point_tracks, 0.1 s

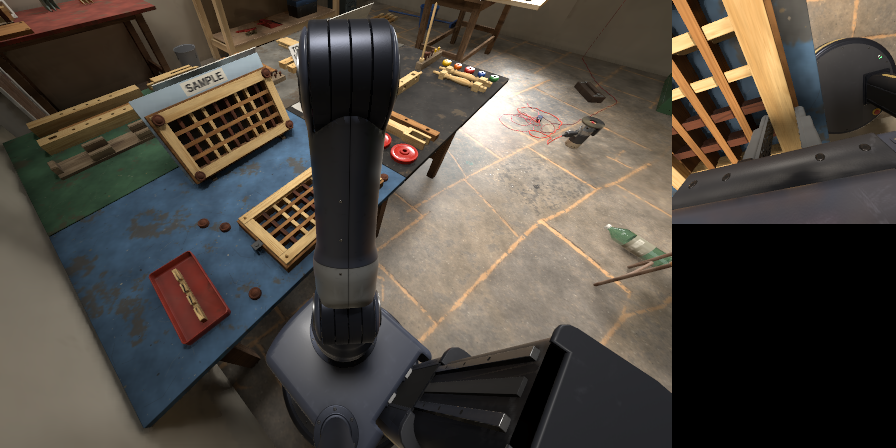R 1 -35 772, 0 57 82, 74 55 -38, 32. Base. Head -46 56. Camera 664, 0 -56 -83
0: (335.3, 185.8, 0.674)
1: (329.4, 207.7, 0.782)
2: (341.4, 216.3, 0.763)
base: (0.000, 0.000, 0.000)
head: (-0.809, 0.971)

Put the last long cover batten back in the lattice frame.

0: (335.3, 185.9, 0.675)
1: (327.8, 206.6, 0.786)
2: (343.0, 217.5, 0.761)
